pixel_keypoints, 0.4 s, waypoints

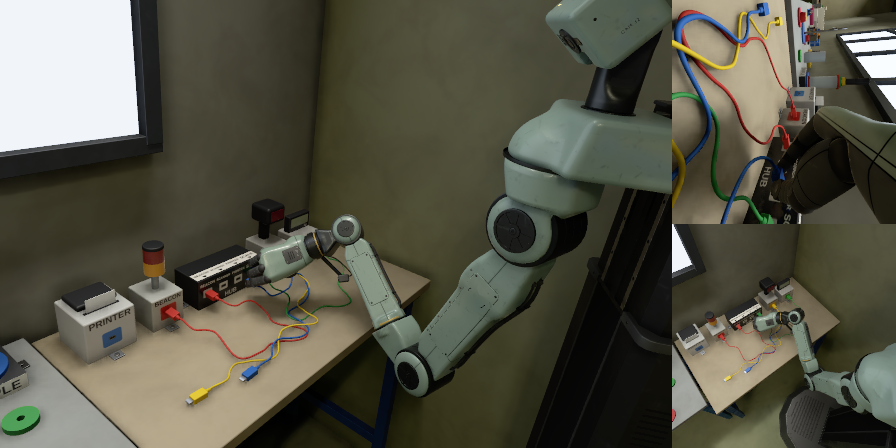R -197 139 1158, -67 36 65, -64 16 -75, 3, tips 18 41 148, 21 72 150, 8 54 76, -14 52 67. Base. Camera 666, 10 -91 -40

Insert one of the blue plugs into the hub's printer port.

R445561516417583508413586513t502507498i501494498m500500500r499500500 B500500500
